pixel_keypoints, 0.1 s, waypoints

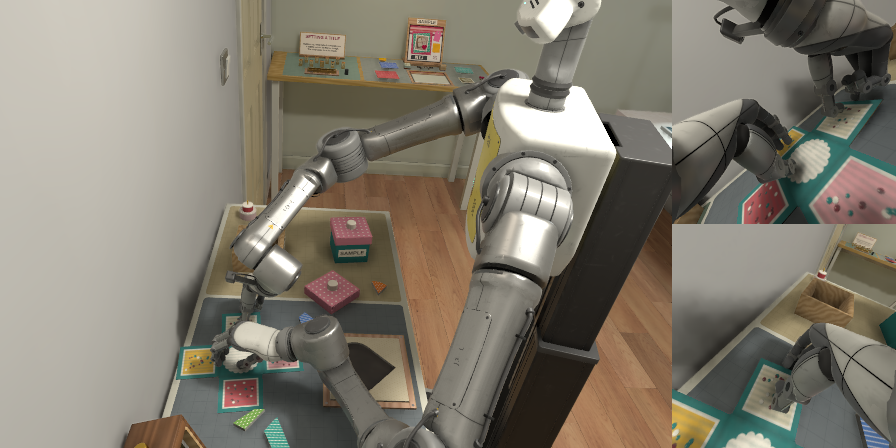R -217 213 1157, -36 85 38, -15 -45 88, 12, tips 17 32 122, 17 73 125, 7 47 80, -11 44 72. L -212 278 1043, -51 64 57, 82 56 11, 24, tips 15 -32 134, 25 -72 136, 6 -72 135, -11 -72 131. Camera 852, 7 -83 -56

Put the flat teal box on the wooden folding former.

R420558497405632484405625480t499500500i501497499m500500500r500501499 L422655501408709502387690501t498509501i500501500m500500500
